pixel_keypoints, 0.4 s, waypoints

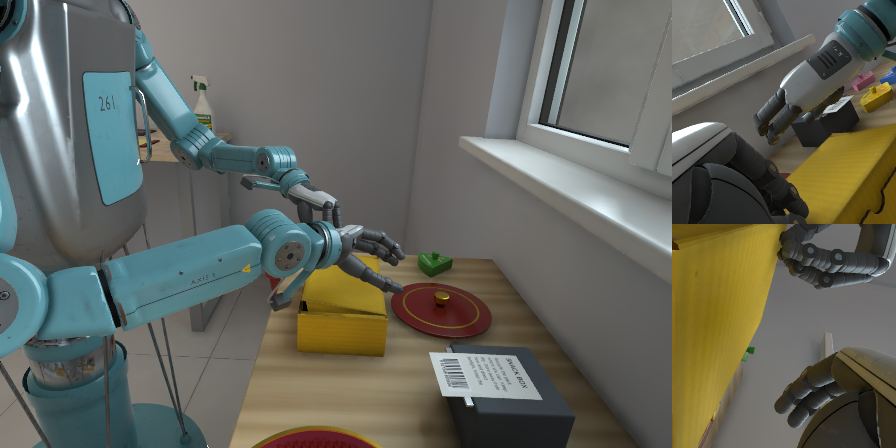R 91 75 639, 84 50 22, 9 -53 84, 57, tips 15 10 125, 21 83 126, 4 81 125. L -23 47 755, 13 99 -8, -82 16 55, 0, tips 15 -41 123, 22 -51 125, 4 -49 125. Base. Camera 1134, 4 -93 -35

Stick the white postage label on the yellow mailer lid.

R492516408556601436564561382t500516500i500486500m500487500 L477456507t504471485i497521489m501510494
